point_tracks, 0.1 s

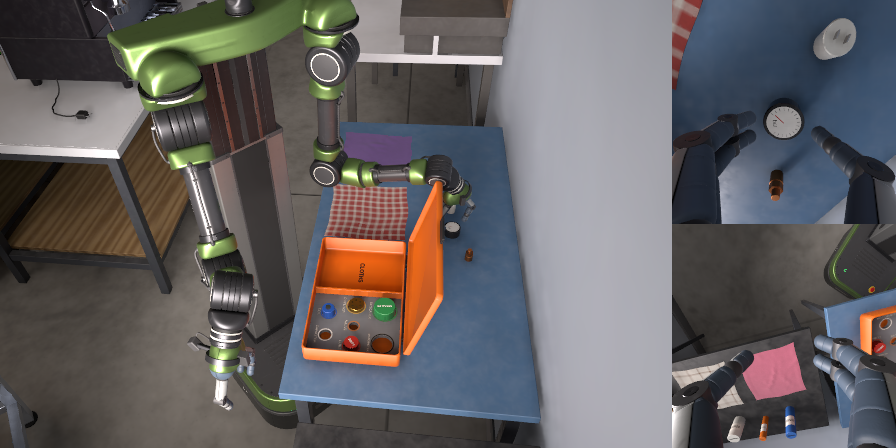R -204 333 1176, 5 71 70, 30 -68 67, 66, tips 0 -42 145, 12 41 147, -12 40 146. L 372 -10 1807, 4 71 70, 95 -24 19, 60, tips 0 39 145, 12 -38 147, -12 -38 147. Base. Camera 1334, -5 -71 -70
0: (225.3, 352.2, 1.092)
1: (227.3, 403.0, 1.147)
2: (244.5, 366.7, 1.204)
3: (0.000, -0.042, 0.145)
4: (0.012, 0.041, 0.147)
5: (-0.012, 0.040, 0.146)
10: (456.4, 191.4, 1.722)
11: (463.8, 216.7, 1.814)
12: (440.7, 222.8, 1.799)
13: (0.000, 0.039, 0.145)
14: (0.012, -0.038, 0.147)
15: (-0.012, -0.038, 0.147)
base: (0.000, 0.000, 0.000)

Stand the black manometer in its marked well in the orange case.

0: (225.3, 352.2, 1.092)
1: (227.4, 403.0, 1.147)
2: (244.6, 366.8, 1.204)
5: (-0.012, 0.041, 0.146)
10: (455.3, 196.7, 1.737)
11: (461.7, 221.9, 1.828)
12: (441.3, 227.4, 1.815)
13: (0.000, 0.034, 0.145)
14: (0.012, -0.033, 0.147)
15: (-0.012, -0.033, 0.147)
